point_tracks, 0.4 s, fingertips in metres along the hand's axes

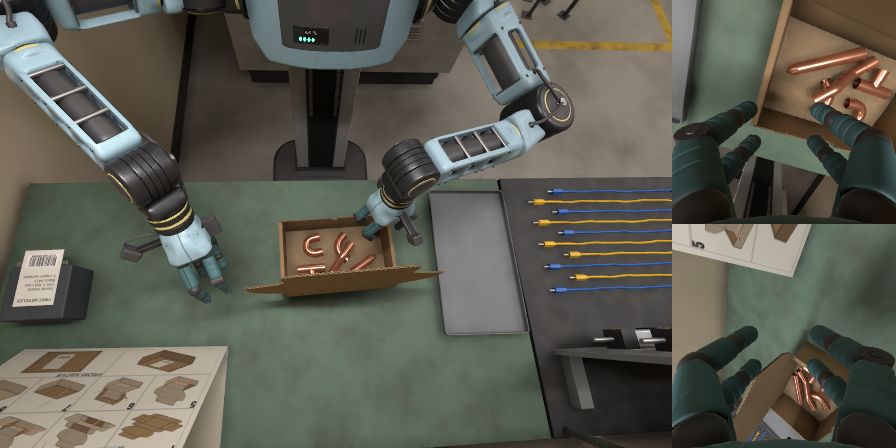R -215 97 584, 18 74 65, -38 -56 73, 46, tips 19 -31 131, 19 32 131, -19 31 131, -19 -31 131. L 95 -1 700, -7 36 93, -91 35 -21, 47, tips 18 32 131, 19 -32 131, -19 -31 131, -19 32 131. Base. Camera 795, 6 -31 -95
0: (179.7, 228.6, 0.506)
1: (214.8, 291.7, 0.560)
2: (210.5, 265.8, 0.609)
3 thumb: (0.019, -0.031, 0.131)
4 index: (0.019, 0.032, 0.131)
5 middle: (-0.019, 0.031, 0.131)
6 ring: (-0.019, -0.031, 0.131)
10: (393.7, 197.6, 0.588)
11: (366.1, 228.2, 0.693)
12: (394.4, 216.9, 0.707)
13 thumb: (0.018, 0.032, 0.131)
14 index: (0.019, -0.032, 0.131)
15 middle: (-0.019, -0.031, 0.131)
16 ring: (-0.019, 0.032, 0.131)
base: (0.000, 0.000, 0.000)

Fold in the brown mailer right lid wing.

0: (181.8, 237.2, 0.502)
1: (216.9, 300.1, 0.556)
2: (212.4, 273.1, 0.605)
10: (425.8, 190.2, 0.587)
11: (399.8, 228.8, 0.686)
12: (413.9, 203.8, 0.710)
15 middle: (-0.019, -0.032, 0.131)
